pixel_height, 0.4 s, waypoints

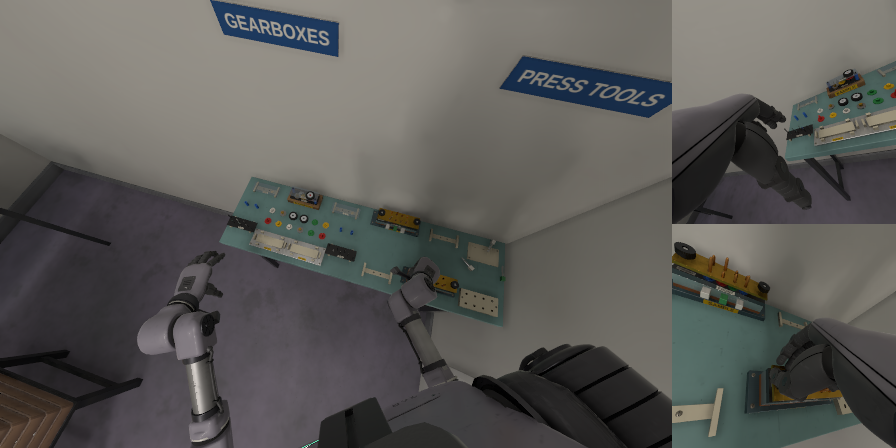R 290 850 147, -1 100 1, 69 0 72, 11, tips 24 42 120, 22 68 125, 5 68 126, -11 41 63, -27 39 57. L -355 701 109, 1 97 23, 10 23 -97, 96, tips 15 12 123, 26 -105 124, 5 -106 125, -16 -106 122, -40 -102 103. Base. Camera 933, 0 93 36, 100 0 0

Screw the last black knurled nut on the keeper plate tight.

R414272080498500500536t487470504i500503500m500503500r500499503l500499502 L218275231500500500500 B500500500
